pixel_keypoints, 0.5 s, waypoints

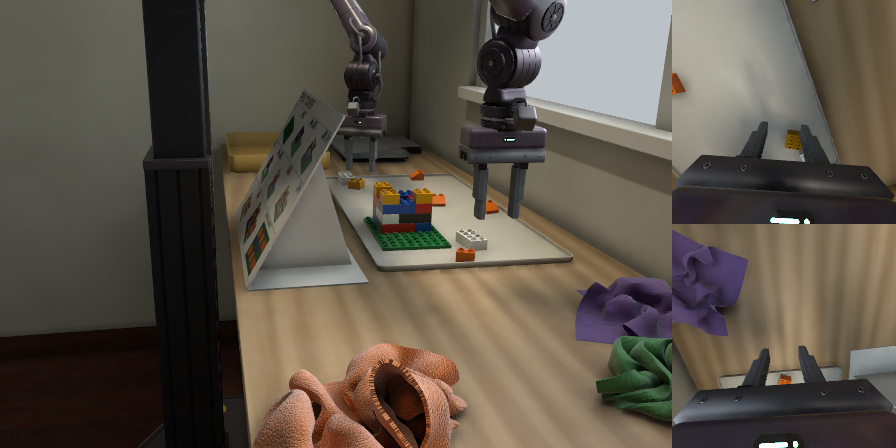R 234 -21 958, -1 96 29, -99 3 -14, 40. L 58 -139 1567, -1 96 29, -94 -11 32, 45. Base. Camera 394, 1 -96 -29

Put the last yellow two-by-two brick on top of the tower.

R665354500678476500639478500 L520340535507411536531415532 B500500500
